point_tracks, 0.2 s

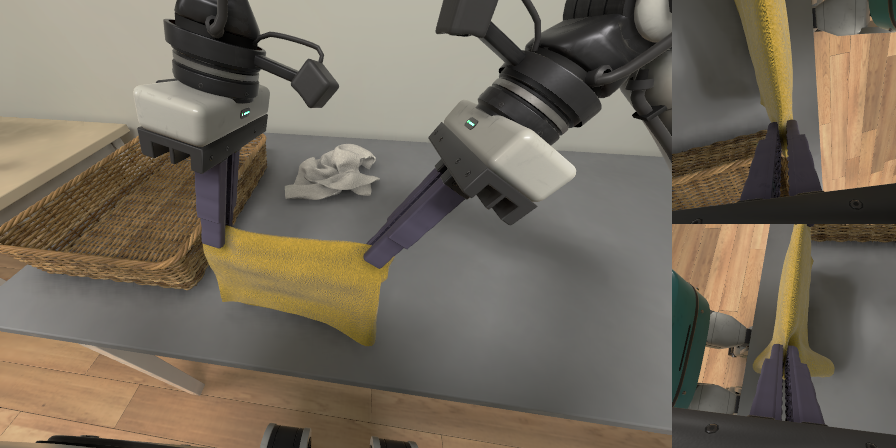R 49 32 279, -52 66 54, 14 -56 81, 4. L -147 10 300, -29 76 58, -13 56 -81, 8. Base. Head 6 46. Camera 1170, 0 -70 -72
0: (460.5, 169.8, 0.214)
1: (377.0, 257.5, 0.269)
2: (376.9, 243.6, 0.289)
10: (217.4, 137.5, 0.231)
11: (210.5, 237.9, 0.289)
12: (222.5, 224.6, 0.311)
base: (0.000, 0.000, 0.000)
head: (0.099, 0.799)

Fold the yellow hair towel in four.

0: (456.9, 173.2, 0.224)
1: (377.0, 263.2, 0.267)
2: (376.6, 253.3, 0.284)
10: (224.6, 141.3, 0.243)
11: (208.1, 242.9, 0.286)
12: (219.6, 233.2, 0.308)
